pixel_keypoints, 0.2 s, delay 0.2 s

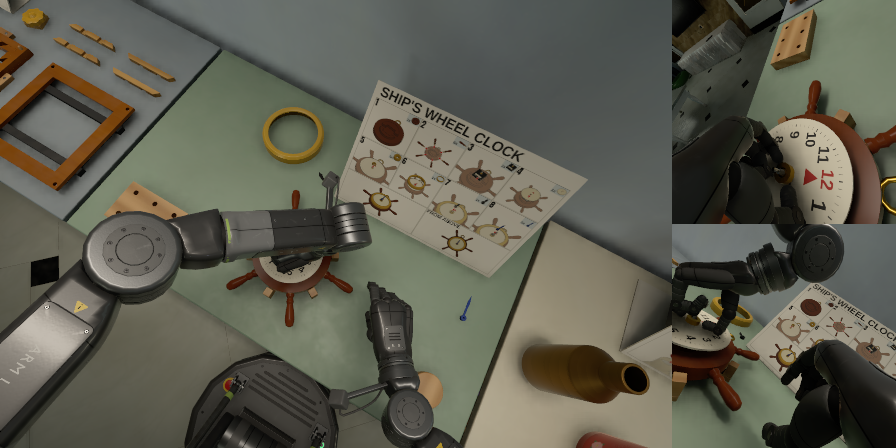R 68 156 683, -14 -18 97, 5 -98 -18, 30, tips 14 16 125, 15 77 125, 6 43 74, -10 40 66, -22 39 59. L -96 62 741, -5 32 95, 99 -7 8, 16, tips 17 -25 106, 17 -69 108, 6 -44 73, -10 -40 64, -21 -39 58. Base. Camera 788, 6 -32 -95

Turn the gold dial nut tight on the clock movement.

R550658500532629499534599501t500500500i500501500m500501500r500500501l500500500 L452516502462530507451550497t500500500i500500499m500500501r500500501l500500501 B500500500
